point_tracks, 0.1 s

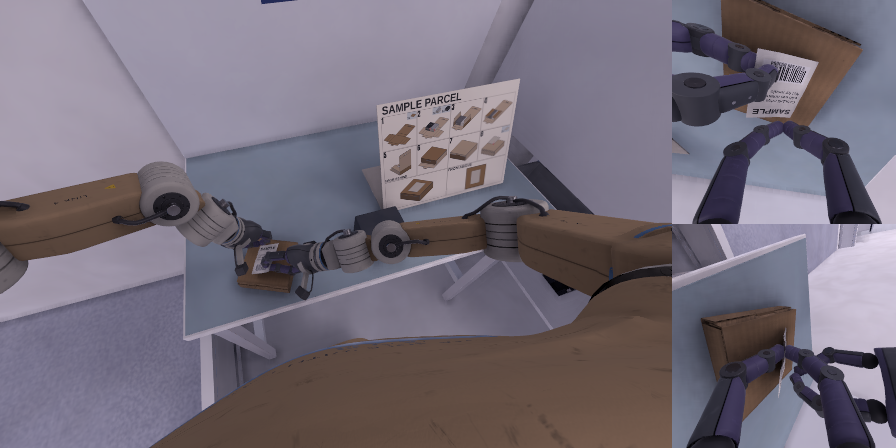R -159 100 621, -82 20 53, -55 -52 -65, 0, tips 0 -6 145, 0 6 146. L -194 47 648, 8 23 97, -96 28 1, 0, tips 0 6 145, 0 -7 147. Base. Head -18 57. Camera 643, 0 -54 -84
0: (306.7, 258.1, 0.557)
1: (271.6, 266.4, 0.628)
2: (265.5, 263.0, 0.615)
3: (0.000, -0.006, 0.145)
4: (0.000, 0.006, 0.146)
10: (236.2, 232.5, 0.532)
11: (253.9, 243.0, 0.648)
12: (261.5, 240.7, 0.648)
13: (0.000, 0.006, 0.145)
14: (0.000, -0.007, 0.147)
base: (0.000, 0.000, 0.000)
head: (-0.313, 0.996)

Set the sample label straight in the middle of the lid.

0: (308.3, 259.3, 0.561)
1: (273.2, 267.4, 0.632)
2: (267.2, 264.0, 0.619)
3: (0.000, 0.003, 0.141)
4: (0.000, -0.009, 0.139)
10: (236.6, 234.0, 0.535)
11: (254.2, 244.1, 0.651)
12: (261.8, 241.9, 0.651)
13: (0.000, 0.005, 0.144)
14: (0.000, -0.002, 0.145)
head: (-0.310, 0.995)
